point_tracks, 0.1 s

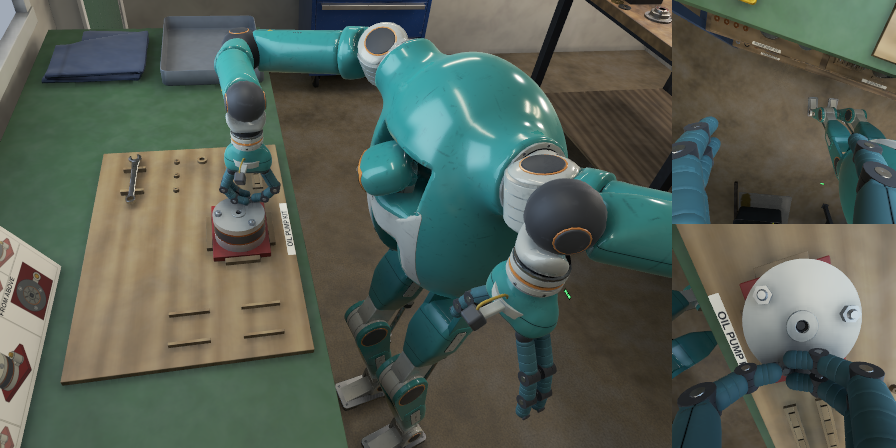R -178 -48 1087, -8 72 69, -100 -8 -3, 2, tips 0 -11 129, 12 8 131, -12 9 132. L 196 162 656, -8 72 69, -43 -65 63, 126, tips 0 75 145, 12 -74 147, -12 -74 147. Base. Camera 822, 7 -72 -69
0: (247.0, 153.1, 1.004)
1: (254.6, 200.4, 1.088)
2: (244.0, 199.6, 1.087)
3: (0.000, -0.011, 0.129)
4: (0.012, 0.008, 0.131)
5: (-0.012, 0.009, 0.132)
10: (523.4, 291.8, 0.573)
11: (458.1, 308.4, 0.702)
12: (530.7, 402.7, 0.610)
13: (0.000, 0.075, 0.145)
14: (0.012, -0.074, 0.147)
15: (-0.012, -0.074, 0.147)
base: (0.000, 0.000, 0.000)

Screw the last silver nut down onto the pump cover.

0: (246.9, 153.5, 1.004)
1: (253.1, 202.1, 1.084)
2: (245.2, 198.5, 1.090)
3: (0.000, -0.006, 0.127)
4: (0.012, 0.003, 0.128)
5: (-0.012, 0.001, 0.128)
10: (523.4, 291.6, 0.573)
11: (458.1, 308.2, 0.702)
12: (530.7, 402.5, 0.610)
